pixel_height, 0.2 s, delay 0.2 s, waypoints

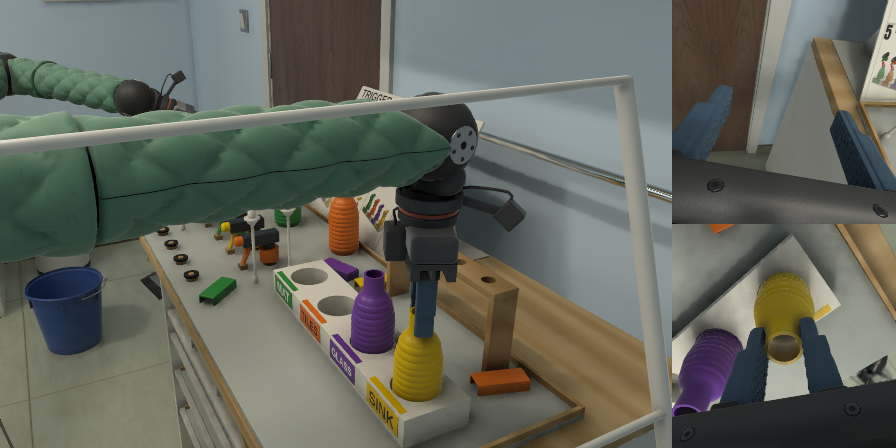R 96 358 594, 0 100 -1, 1 -1 -100, 26. L -280 347 1449, 89 41 22, 24 0 -97, 78. Base. Camera 498, 0 38 93, 100 0 0

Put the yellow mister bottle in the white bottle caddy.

R421316141500499499520 L220129152500500500500 B500500500
